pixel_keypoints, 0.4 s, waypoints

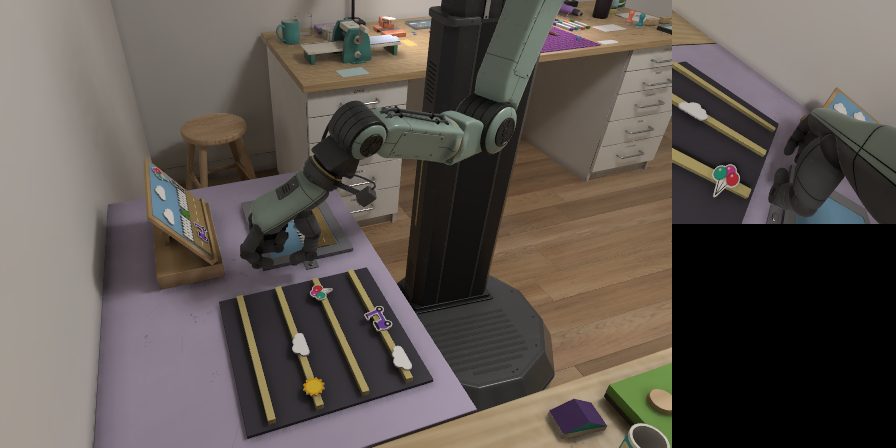R -92 70 840, -5 82 58, -97 11 -23, 13, tips 22 33 129, 23 79 130, 7 52 90, -13 48 80. Base. Camera 577, -1 -81 -59

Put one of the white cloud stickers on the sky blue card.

R455571334468661350450666352t500500500i500500500m500500500r500500499 B500500500
